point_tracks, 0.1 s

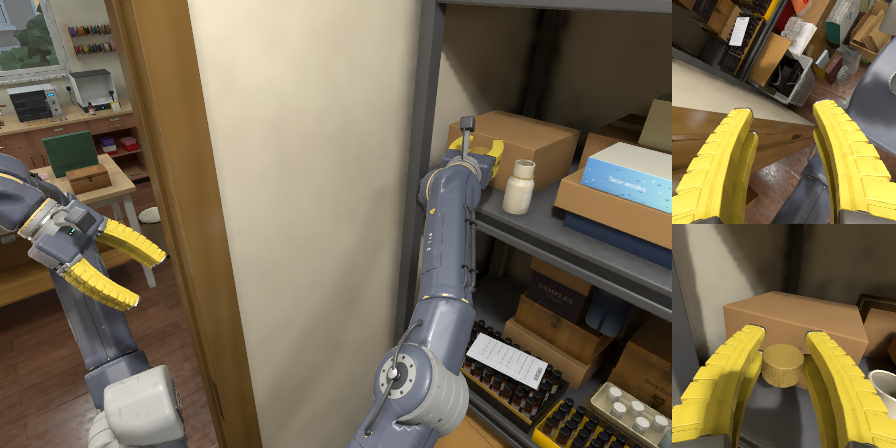R 319 -167 929, 49 -47 73, 87 25 -43, 40. L -307 92 680, 68 59 45, -24 75 -62, 61. Camera 2038, -1 -86 -51
0: (466.4, 166.9, 0.841)
1: (467.3, 144.2, 0.942)
2: (495.2, 148.9, 0.916)
10: (71.9, 237.9, 0.626)
11: (129.8, 302.5, 0.655)
12: (156.1, 260.2, 0.705)

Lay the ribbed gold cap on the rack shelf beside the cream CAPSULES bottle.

0: (462.8, 187.0, 0.864)
1: (464.4, 163.1, 0.965)
2: (489.3, 167.6, 0.942)
10: (72.0, 237.9, 0.626)
11: (129.9, 302.4, 0.655)
12: (156.0, 260.4, 0.705)
